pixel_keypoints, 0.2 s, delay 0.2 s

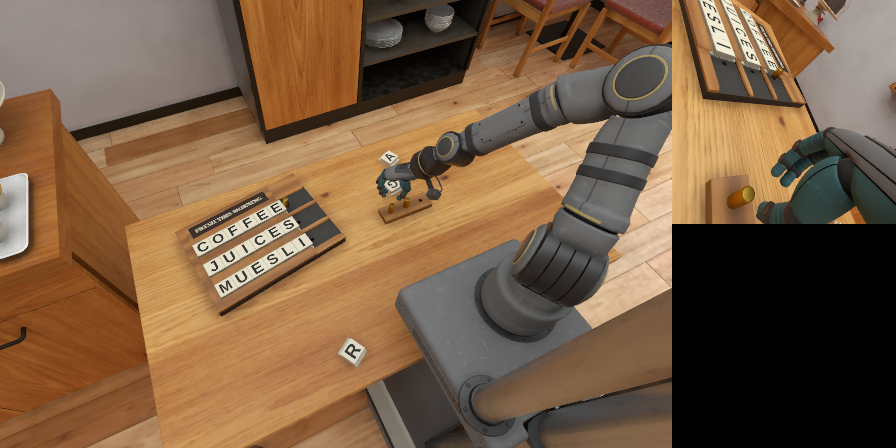R 140 -74 914, 0 55 83, -91 -34 23, 25, tips 13 21 104, 20 58 105, 6 58 105. Base. Camera 794, 0 -55 -84

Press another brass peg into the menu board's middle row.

R582402496582455498562448496t500499500i500500500m500501500 B500500500
